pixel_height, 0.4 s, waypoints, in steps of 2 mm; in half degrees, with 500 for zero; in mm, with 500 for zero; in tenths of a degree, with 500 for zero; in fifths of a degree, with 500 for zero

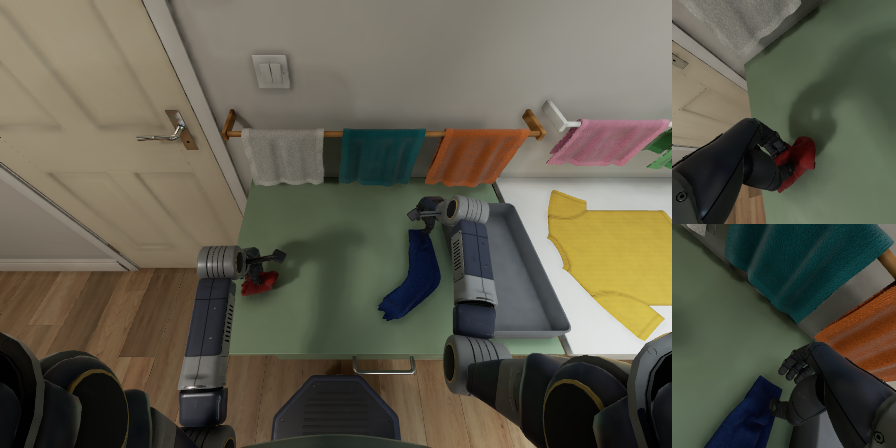R 261 682 474, 0 100 0, -5 0 100, 37, tips 15 21 124, 21 73 125, 4 73 125, -13 73 122, -28 76 109. L -209 692 302, 5 98 -22, 17 -22 -96, 4, tips 17 -39 123, 21 -58 125, 3 -57 125, -13 -52 121, -28 -54 109. Base. Head 0 55. Camera 1559, 0 82 57, 100 0 0

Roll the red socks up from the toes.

R422223439500500500501t500500500i500498500m500500500r500500500l500499500 L255273433469494495496t501480492i500512496m500505498r500500500l500501500 B500500500
